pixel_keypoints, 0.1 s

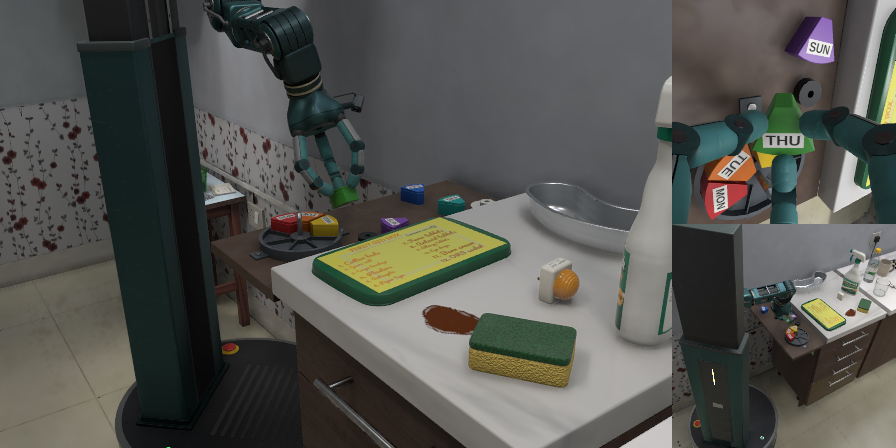R 5 -64 1093, 34 94 -5, 2 -6 -100, 27, tips 0 -22 152, 18 10 153, -20 12 152. Base. Camera 391, -4 -93 -37

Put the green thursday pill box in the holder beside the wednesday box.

R473338491495447477504438494t500505498i493496497m506496498 B500500500
